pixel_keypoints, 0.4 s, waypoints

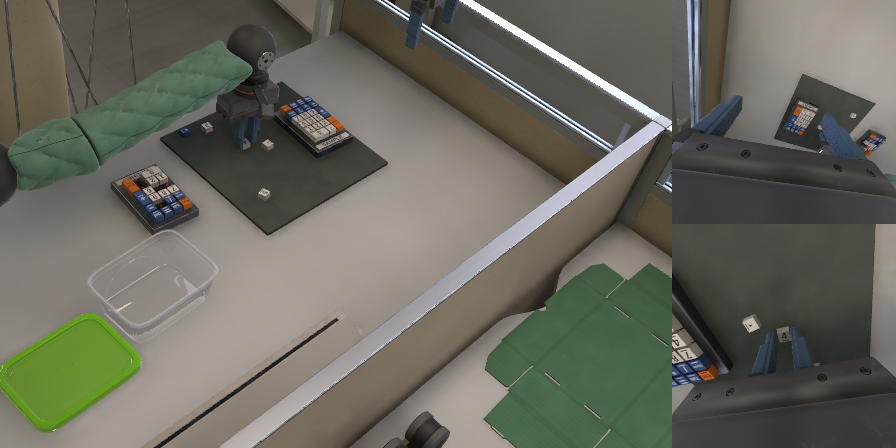R -177 -167 1608, -14 68 72, -78 38 -51, 19. L 170 -353 1490, -14 68 72, -61 51 -60, 110. Camera 1088, 13 -69 -72

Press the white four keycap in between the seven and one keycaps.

R413298500415367499402375502 L608129500573228500611188500
